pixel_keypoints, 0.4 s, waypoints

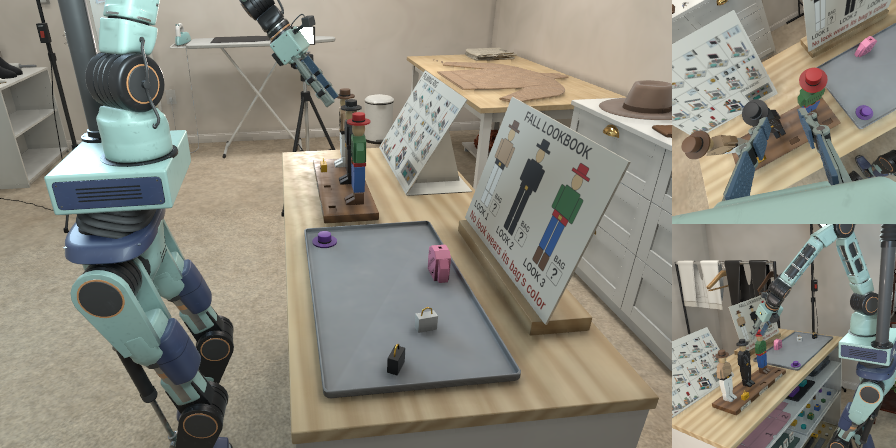R -21 -332 1324, 61 74 27, -17 45 -88, 51. Base. Camera 586, -2 -89 -45

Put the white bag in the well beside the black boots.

R487248389516316384504326383 B500500500
